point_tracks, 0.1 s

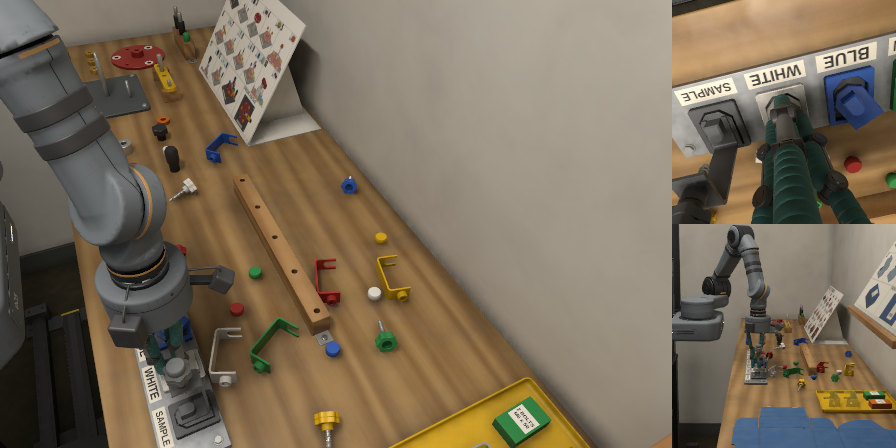R -231 195 696, -4 73 69, -83 -41 38, 17. Base. Camera 672, 4 -73 -69
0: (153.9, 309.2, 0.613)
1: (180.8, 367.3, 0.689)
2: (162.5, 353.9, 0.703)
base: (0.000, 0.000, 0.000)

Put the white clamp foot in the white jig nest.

0: (154.6, 311.6, 0.617)
1: (177.2, 366.1, 0.695)
2: (167.3, 358.8, 0.703)
